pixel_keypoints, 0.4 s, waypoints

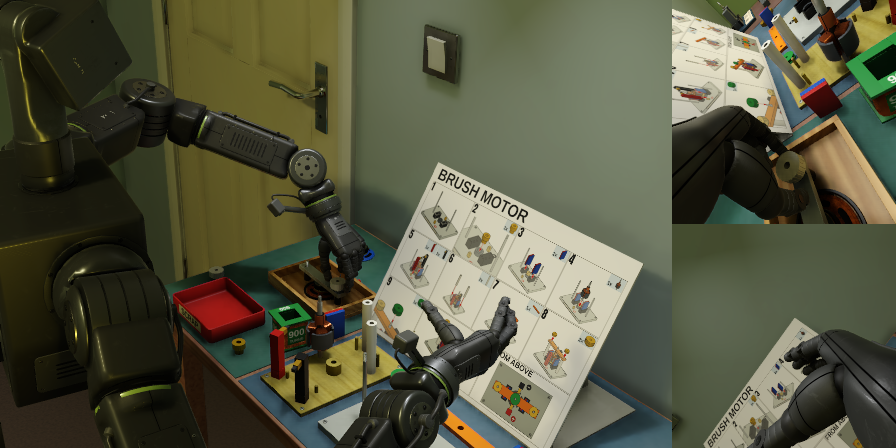R 165 105 1197, -2 -59 81, 100 -1 1, 81, tips 13 -10 103, 18 89 104, 3 90 105, -11 90 102, -24 88 86. L 3 100 1641, -3 88 47, -68 -36 64, 22, tips 12 -16 104, 12 -63 106, 5 -37 62, -8 -34 55, -18 -32 50. Base. Camera 884, 0 -89 -45

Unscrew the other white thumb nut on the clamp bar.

R642724500 L502492499498574502505594493t500500500i500500500m500501500r500500499l501500499 B500500500
